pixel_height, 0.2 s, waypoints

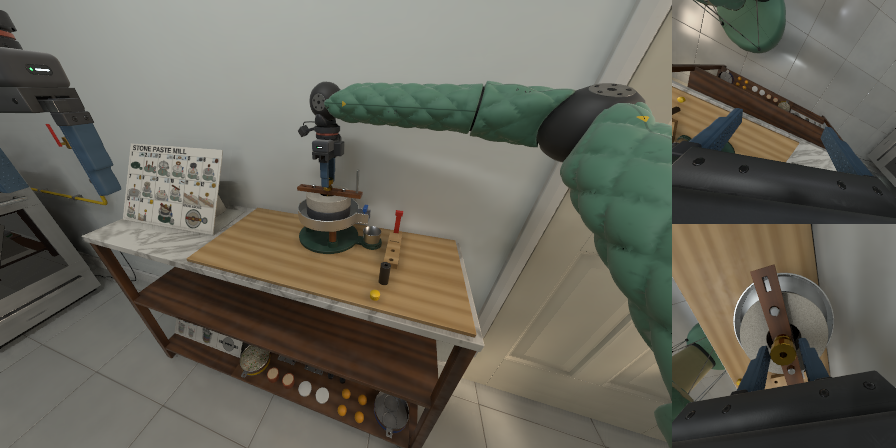R -23 233 649, 0 100 -1, 34 1 94, 41. L -322 91 247, 0 100 0, -100 0 6, 110. Camera 445, 0 51 86, 100 0 0

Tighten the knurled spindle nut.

R327179213500447500500 L055181354500500500500
